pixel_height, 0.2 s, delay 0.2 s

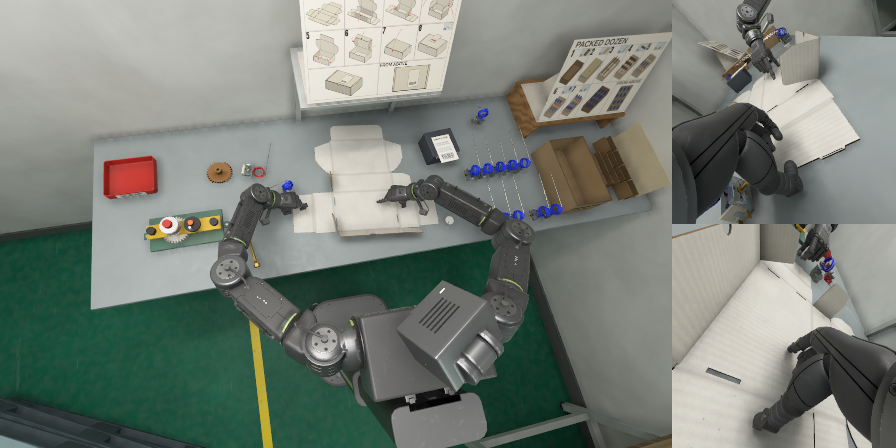R 323 1123 429, 2 100 0, -99 2 16, 60, tips 13 -9 103, 13 91 103, 5 37 62, -8 34 56, -18 32 50. L -44 1112 382, 19 98 -4, -95 18 -26, 18, tips 14 -18 91, 14 -61 91, 5 -36 62, -9 -34 55, -18 -33 50. Base. Camera 1133, 9 95 29, 100 -9 0

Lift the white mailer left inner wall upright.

R390204001499499498497t498502500i504500500m500500500r500500500l501500500 L295212000500500500499t500500500i500500500m500500500r500500500l500500501 B500500500
